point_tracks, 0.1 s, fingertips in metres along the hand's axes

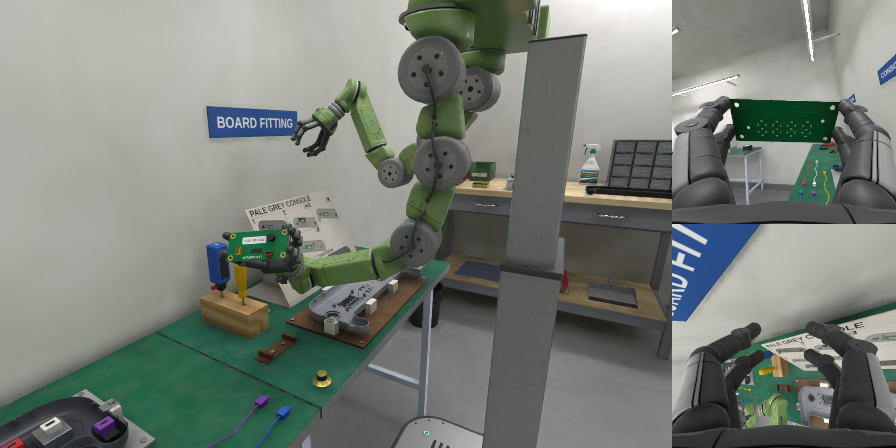R -116 -270 1258, -71 70 9, 54 45 71, 49, tips 18 -33 147, 18 32 147, -18 32 147, -18 -32 147. L -147 38 699, -26 -37 -89, -97 7 25, 119, tips 18 68 147, 18 -67 147, -18 -67 147, -18 68 147. Base. Camera 519, -1 -97 -25
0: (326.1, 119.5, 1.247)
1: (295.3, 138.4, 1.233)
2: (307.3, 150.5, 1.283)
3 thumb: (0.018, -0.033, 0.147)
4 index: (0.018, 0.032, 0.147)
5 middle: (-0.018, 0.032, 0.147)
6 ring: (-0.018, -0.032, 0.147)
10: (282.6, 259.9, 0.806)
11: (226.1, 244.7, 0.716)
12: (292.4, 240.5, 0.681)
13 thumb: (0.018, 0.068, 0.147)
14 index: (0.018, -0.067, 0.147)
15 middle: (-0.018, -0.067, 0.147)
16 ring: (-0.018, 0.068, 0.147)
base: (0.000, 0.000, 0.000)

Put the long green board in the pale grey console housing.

0: (316.7, 113.5, 1.197)
1: (284.3, 132.3, 1.176)
2: (296.4, 145.6, 1.227)
4 index: (0.018, 0.033, 0.147)
5 middle: (-0.018, 0.033, 0.147)
6 ring: (-0.018, -0.033, 0.147)
10: (277.2, 256.2, 0.806)
11: (226.6, 225.9, 0.730)
12: (284.6, 220.7, 0.700)
13 thumb: (0.018, 0.057, 0.150)
14 index: (0.018, -0.048, 0.151)
15 middle: (-0.018, -0.048, 0.151)
16 ring: (-0.018, 0.048, 0.150)
